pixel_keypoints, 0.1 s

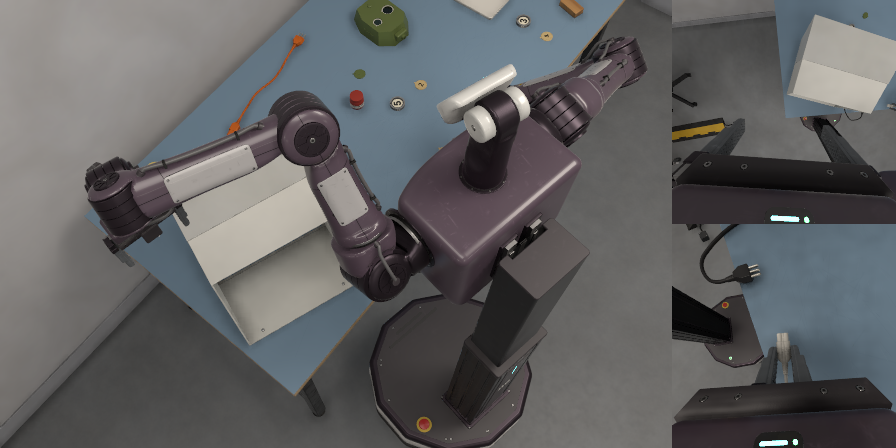R 312 -115 1865, -34 63 70, -56 -73 39, 18. L -324 27 1235, 8 43 90, 77 -60 22, 110. Base. Camera 1700, -7 -42 -90

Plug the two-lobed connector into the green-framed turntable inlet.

R639372487617424486614416482 L298477500350489500290554500 B500500500
